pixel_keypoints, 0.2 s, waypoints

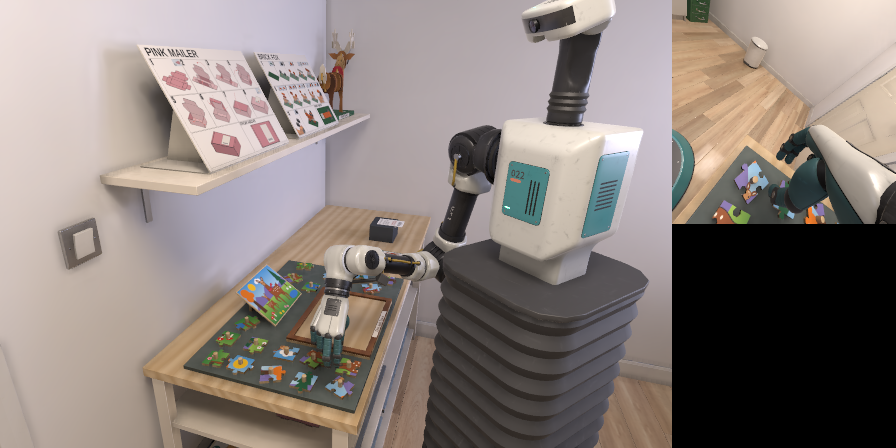R 0 306 970, -1 93 36, -26 35 -90, 36, tips 15 20 124, 24 69 126, 6 73 125, -10 40 66, -21 39 60. Base. Camera 742, 1 -93 -36

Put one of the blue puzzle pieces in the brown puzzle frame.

R503644513504699506500717518t500509500i500496500m500495500r500500500l500500500 B500500500
